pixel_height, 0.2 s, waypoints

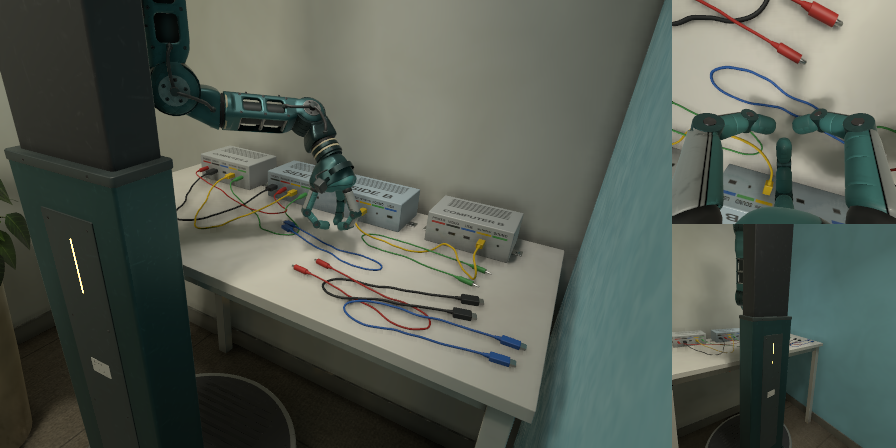R 20 402 832, 9 99 -9, -70 12 70, 22, tips 0 -19 136, 17 10 136, -16 9 137. Base. Camera 454, 2 43 90, 100 -5 0

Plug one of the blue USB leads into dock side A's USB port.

R328233032499490499500t500500500i500500500m500500500
